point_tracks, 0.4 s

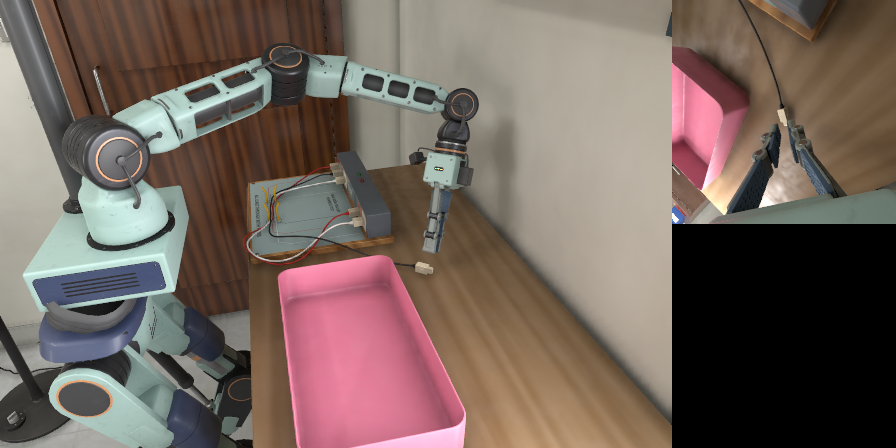R 202 38 1016, -16 98 15, 51 -5 86, 15. Base. Camera 621, -7 -86 -50
0: (442.6, 184.5, 0.998)
1: (428.8, 242.0, 1.001)
2: (434.5, 240.6, 1.031)
base: (0.000, 0.000, 0.000)

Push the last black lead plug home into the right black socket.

0: (432.7, 198.0, 1.017)
1: (419.6, 254.5, 1.019)
2: (425.3, 252.8, 1.049)
